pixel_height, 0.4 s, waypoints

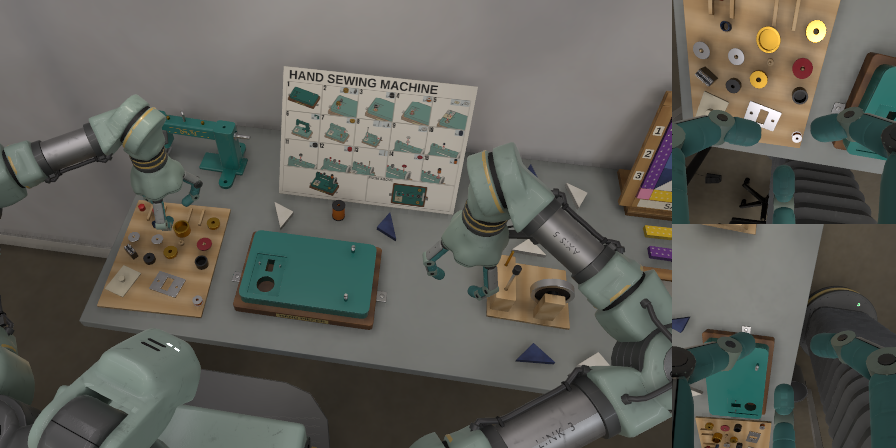R 206 754 420, 0 100 0, -51 0 -86, 51, tips 0 -35 146, 28 16 146, -28 16 146. L -314 865 618, 0 100 0, 83 0 55, 41, tips 0 31 135, 24 -14 132, -24 -14 132. Base. Camera 1047, 1 83 56, 100 -1 0

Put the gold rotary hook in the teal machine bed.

R462274289500497500505t500499500i503502500m497502500 L179218064500449500503t500499498i502499501m498499501 B500500500
